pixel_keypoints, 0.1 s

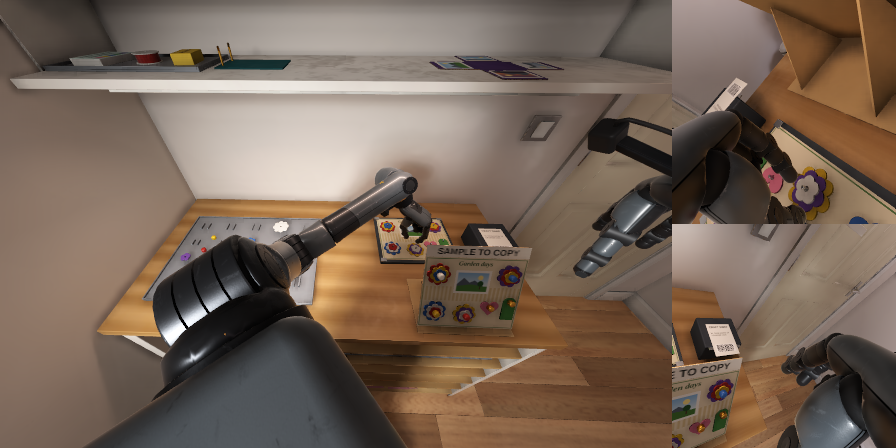R 360 30 305, 0 71 70, 81 -41 42, 96, tips 17 -13 122, 29 106 123, 6 107 125, -18 107 121. L 255 42 745, 4 68 73, -94 -22 26, 10, tips 17 -28 123, 25 -65 125, 6 -44 75, -13 -40 67. Base. Head 54 44. Camera 624, 0 -71 -70

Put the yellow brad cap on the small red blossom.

R858414500748562500774504500 L582477499568515501580519497t500500500i500500500m500500499r500500499 B500500500
